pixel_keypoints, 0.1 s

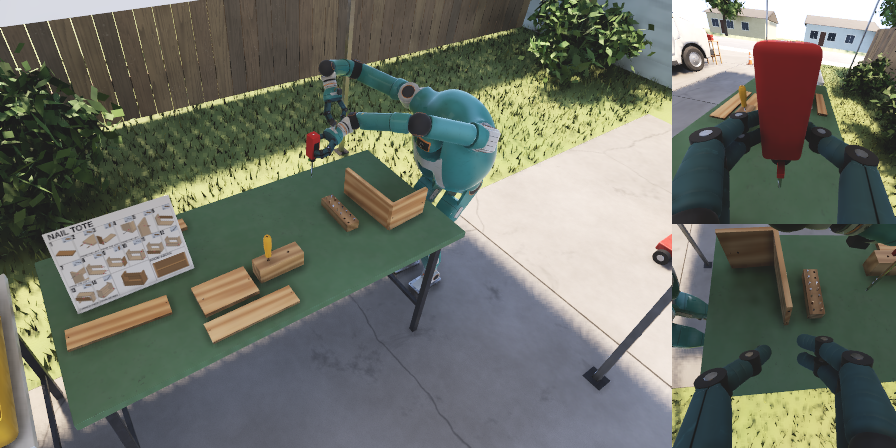R 8 -469 2058, 21 96 16, -84 26 -47, 28, tips 0 -23 146, 12 22 147, -12 22 147. L -93 -300 1844, -72 59 -35, -69 -56 47, 35, tips 0 25 145, 12 -27 146, -12 -27 146. Base. Camera 1359, 5 -73 -68

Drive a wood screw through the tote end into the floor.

R495305500504344498497346502t500500500i500501500m500500501 L498364495474385496481394502t500462479i500534486m500534486 B500500500
